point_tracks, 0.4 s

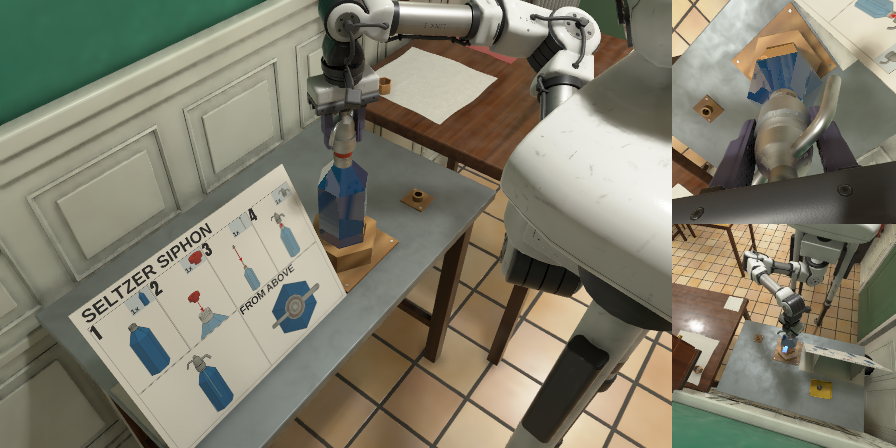R 13 -154 949, 1 69 72, -92 29 -26, 45. Base. Camera 1632, -1 -70 -72
0: (342.1, 75.8, 0.863)
1: (358.9, 131.7, 0.958)
2: (325.2, 140.6, 0.941)
base: (0.000, 0.000, 0.000)

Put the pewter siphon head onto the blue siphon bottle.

0: (341.6, 78.8, 0.867)
1: (355.9, 134.8, 0.961)
2: (327.4, 142.4, 0.946)
